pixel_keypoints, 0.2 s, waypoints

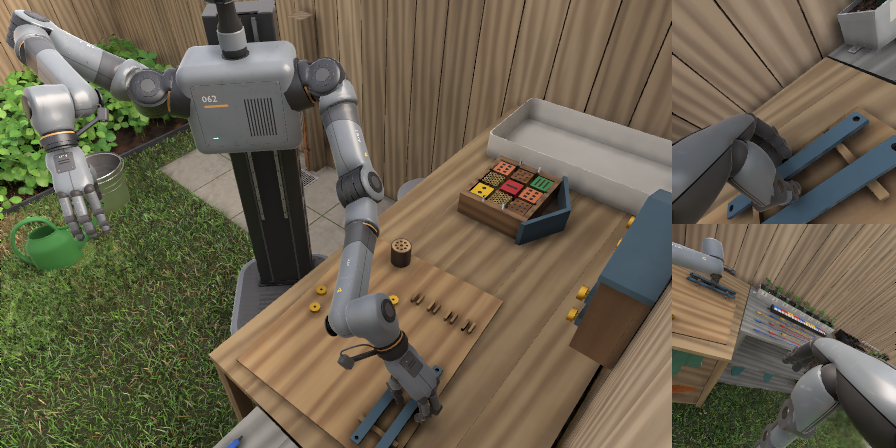R -484 -25 974, 6 73 68, 37 62 -69, 96, tips 17 -13 122, 29 106 123, 6 107 125, -18 107 121. L 147 359 947, 5 73 68, -78 -40 49, 32, tips 17 -22 124, 26 -71 125, 6 -71 125, -13 -40 66. Base. Camera 946, -5 -73 -68

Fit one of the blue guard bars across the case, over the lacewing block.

R237409500t500500500 L577721500564759497582778503t500494500i499505500m500505500r500500499 B500500500
